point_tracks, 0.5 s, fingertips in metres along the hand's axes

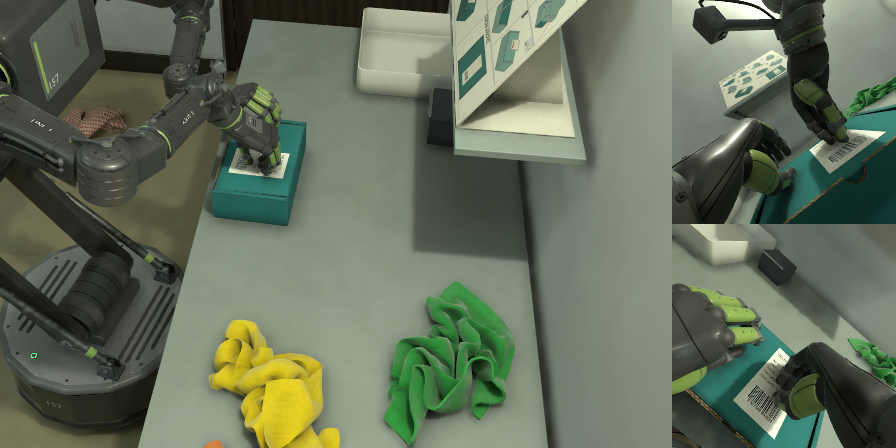R -163 -133 1658, -13 61 78, 99 3 14, 8, tips 15 32 124, 21 56 123, 4 54 123, -12 60 120, -27 64 109. L -148 -201 1709, 69 67 28, -62 33 71, 18, tips 16 -32 124, 21 -64 125, 4 -65 126, -12 -65 121, -27 -67 109. Base. Camera 2028, 4 -67 -74
0: (259.6, 117.6, 1.564)
1: (249.7, 158.6, 1.656)
2: (263.1, 159.2, 1.660)
3 thumb: (0.015, 0.032, 0.124)
4 index: (0.021, 0.056, 0.123)
5 middle: (0.004, 0.054, 0.123)
6 ring: (-0.012, 0.060, 0.120)
7 little: (-0.027, 0.064, 0.109)
10: (225.0, 88.7, 1.675)
11: (261.1, 132.5, 1.722)
12: (270.8, 125.1, 1.696)
13 thumb: (0.016, -0.032, 0.124)
14 index: (0.021, -0.064, 0.125)
15 middle: (0.004, -0.065, 0.126)
16 ring: (-0.012, -0.065, 0.121)
17 little: (-0.027, -0.067, 0.109)
base: (0.000, 0.000, 0.000)

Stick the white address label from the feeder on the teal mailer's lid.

0: (275.6, 122.5, 1.567)
1: (261.2, 163.0, 1.658)
2: (281.2, 163.9, 1.663)
4 index: (0.022, 0.070, 0.127)
5 middle: (0.004, 0.066, 0.126)
6 ring: (-0.013, 0.066, 0.123)
7 little: (-0.027, 0.065, 0.109)
10: (225.8, 93.4, 1.682)
11: (256.5, 140.2, 1.744)
12: (275.8, 126.6, 1.692)
13 thumb: (0.015, 0.004, 0.124)
